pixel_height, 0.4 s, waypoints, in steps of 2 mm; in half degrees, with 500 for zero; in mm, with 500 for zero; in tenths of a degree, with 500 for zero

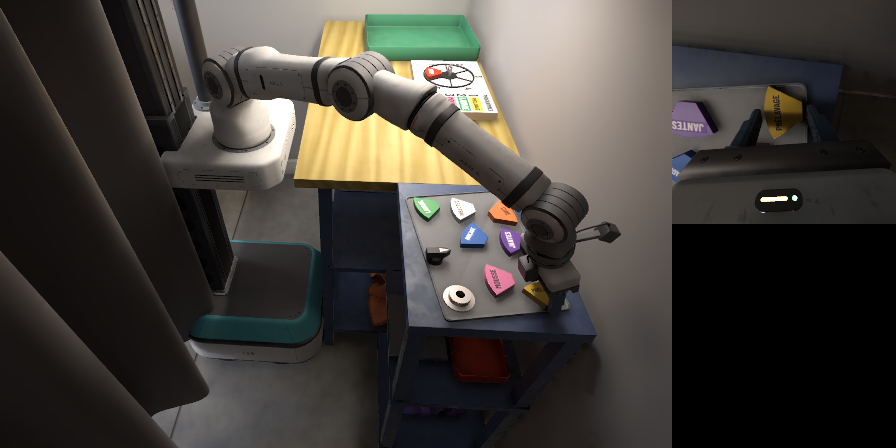R 386 633 441, 30 95 5, 14 0 -99, 60. Base. Camera 1517, 0 72 70, 100 0 0

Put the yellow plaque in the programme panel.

R544290442500500499460 B500500500
